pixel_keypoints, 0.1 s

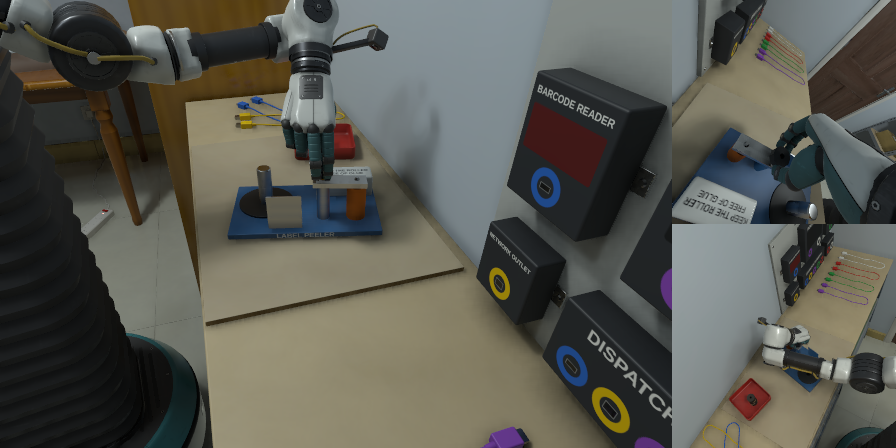R -22 -90 681, 0 81 58, 1 58 -81, 22, tips 14 27 124, 23 66 125, 6 64 125, -10 43 55, -22 42 51. Base. Camera 443, 1 -81 -59

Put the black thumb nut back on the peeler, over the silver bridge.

R484300501485407492486419510t502510498i499494499m500496498r500499500l501500501 B500500500
